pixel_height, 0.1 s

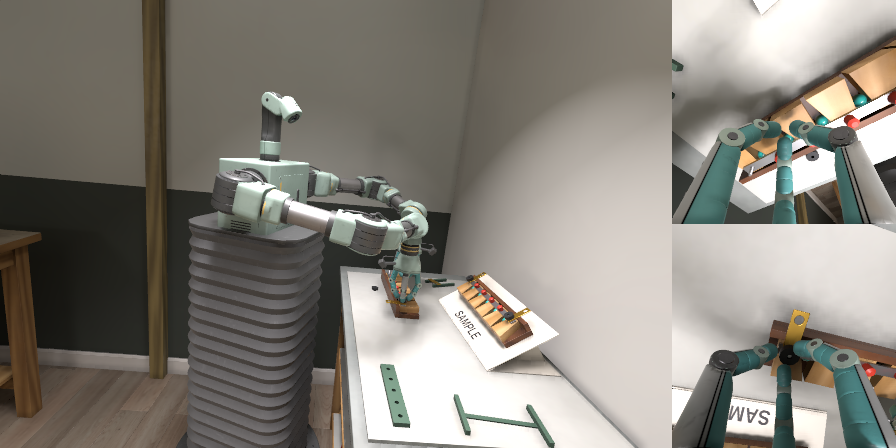R 265 468 1133, 0 100 0, 26 0 97, 23, tips 0 -17 146, 19 10 147, -17 10 146. L 312 462 1334, 0 100 0, -5 0 -100, 11, tips 0 16 145, 11 -6 145, -11 -6 145. Base. Camera 547, 2 21 98, 100 -9 0

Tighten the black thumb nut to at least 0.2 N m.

R396292108500500500506t500495500i503502500m497502500 L419270090500479500520t500508501i510495502m491494502 B500500500
